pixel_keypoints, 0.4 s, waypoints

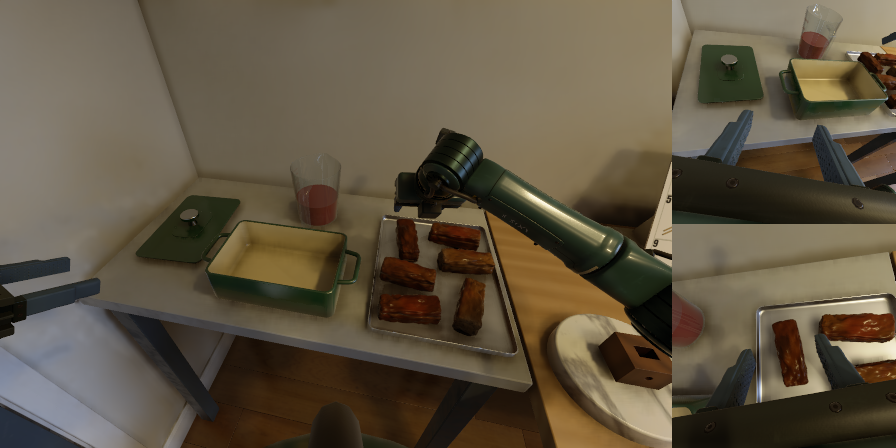R 163 -35 603, 4 23 97, 100 4 -5, 65. L -353 70 398, 43 -11 90, 87 32 -38, 65. Base. Head 0 40. Camera 1268, 0 -77 -64

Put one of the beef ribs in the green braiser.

R585490622553507599591510600 B500500500
